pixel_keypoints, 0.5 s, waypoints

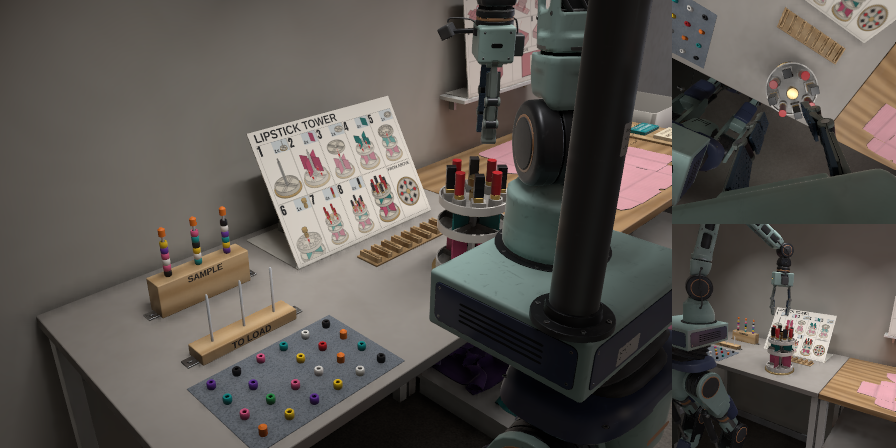R 274 -178 1179, 2 91 42, 8 -42 90, 60. Base. Camera 1408, -3 -90 -43

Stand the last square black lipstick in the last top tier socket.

done
